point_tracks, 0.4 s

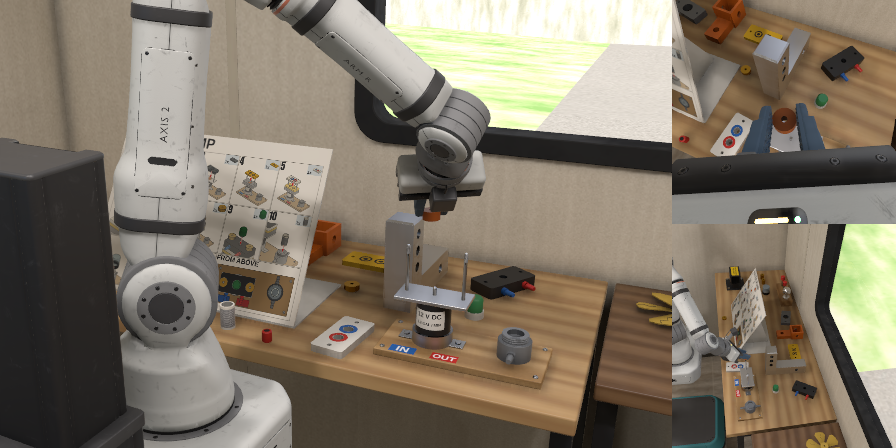R 138 -25 1107, 0 40 91, 100 -6 3, 25. Base. Camera 566, 1 -94 -33
0: (441.1, 166.4, 0.997)
1: (415.0, 206.4, 1.106)
2: (445.7, 204.5, 1.107)
base: (0.000, 0.000, 0.000)

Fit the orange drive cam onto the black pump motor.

0: (434.9, 220.6, 1.005)
1: (420.1, 252.3, 1.117)
2: (443.3, 253.6, 1.113)
